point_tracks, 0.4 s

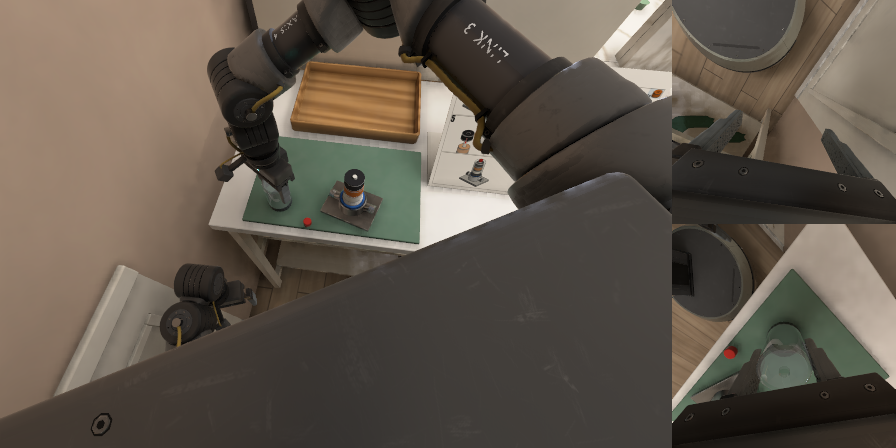R -143 -81 674, 0 44 90, -74 -60 29, 57. L -280 218 754, -3 48 88, -97 18 -13, 110. Camera 1439, 0 -44 -90
0: (263.5, 156.3, 0.566)
1: (286.2, 198.2, 0.663)
2: (264.2, 180.0, 0.685)
10: (214.4, 292.8, 0.649)
11: (204.7, 310.1, 0.745)
12: (254.7, 299.5, 0.762)

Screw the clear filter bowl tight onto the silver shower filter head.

0: (261.9, 149.1, 0.547)
1: (284.4, 192.3, 0.645)
2: (264.1, 175.8, 0.665)
10: (214.5, 292.8, 0.649)
11: (204.7, 310.1, 0.745)
12: (254.7, 299.4, 0.762)
